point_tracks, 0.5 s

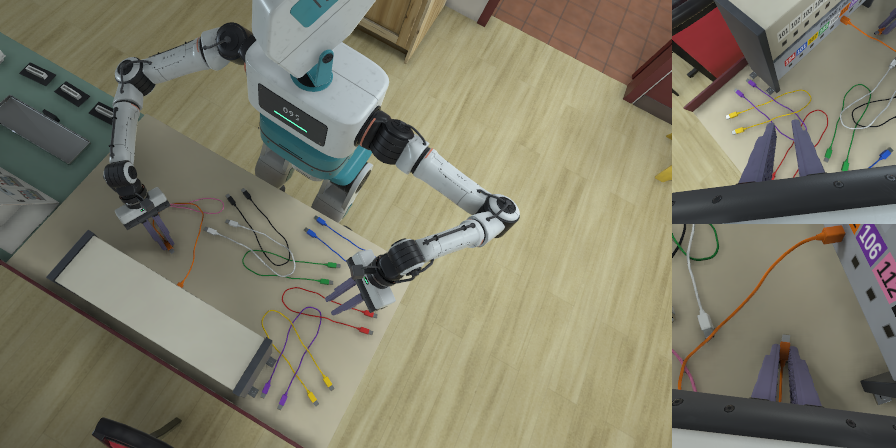R -498 56 1313, 19 70 69, -78 53 -33, 14. L -3 194 1084, -57 49 66, -40 -87 30, 24. Base. Camera 2099, 13 -37 -92
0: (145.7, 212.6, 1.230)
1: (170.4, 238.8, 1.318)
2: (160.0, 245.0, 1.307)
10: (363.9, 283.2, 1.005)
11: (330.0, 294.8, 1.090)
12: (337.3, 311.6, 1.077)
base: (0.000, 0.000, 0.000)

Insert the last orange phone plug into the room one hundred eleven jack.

0: (137.0, 186.0, 1.132)
1: (155.1, 221.5, 1.211)
2: (147.4, 223.3, 1.207)
10: (364.0, 283.2, 1.004)
11: (330.1, 294.8, 1.090)
12: (337.4, 311.6, 1.077)
